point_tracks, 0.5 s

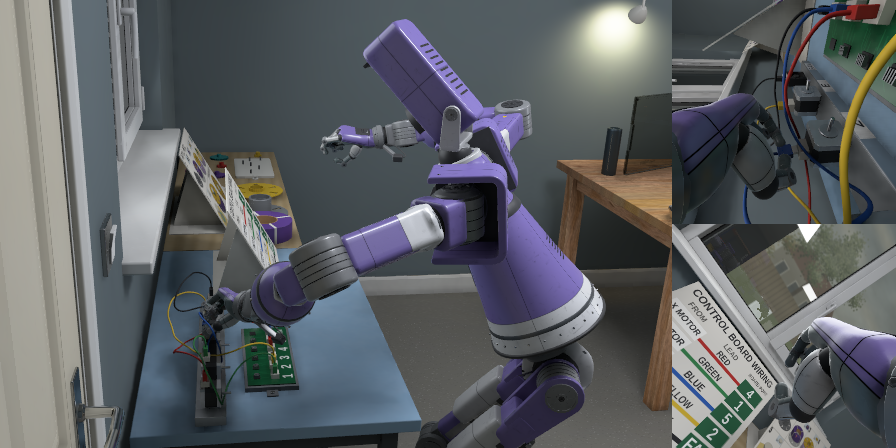R -21 -181 2108, -70 57 44, -71 -51 -48, 14, tips 17 27 106, 17 67 108, 7 43 74, -10 40 66. L -293 222 1660, -83 52 21, 8 48 -87, 4, tips 17 -33 106, 18 -59 109, 6 -45 62, -10 -44 55. Base. Camera 843, 3 -95 -32
0: (358.4, 130.5, 2.055)
1: (331.9, 160.8, 2.116)
2: (323.1, 154.0, 2.100)
3: (0.017, 0.027, 0.106)
4: (0.017, 0.067, 0.108)
5: (0.007, 0.043, 0.074)
6: (-0.010, 0.040, 0.066)
10: (244.8, 297.7, 1.635)
11: (200.1, 328.4, 1.650)
12: (200.9, 321.7, 1.671)
13: (0.017, -0.033, 0.106)
14: (0.018, -0.059, 0.109)
15: (0.006, -0.045, 0.062)
16: (-0.010, -0.044, 0.055)
base: (0.000, 0.000, 0.000)

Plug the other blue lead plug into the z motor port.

0: (358.4, 130.6, 2.056)
1: (332.0, 160.9, 2.116)
2: (323.1, 154.1, 2.100)
3: (0.017, 0.026, 0.107)
4: (0.017, 0.068, 0.107)
6: (-0.010, 0.041, 0.066)
10: (245.0, 299.3, 1.636)
11: (200.3, 329.3, 1.653)
12: (201.0, 323.8, 1.670)
13: (0.019, -0.045, 0.100)
14: (0.021, -0.046, 0.100)
15: (0.006, -0.045, 0.063)
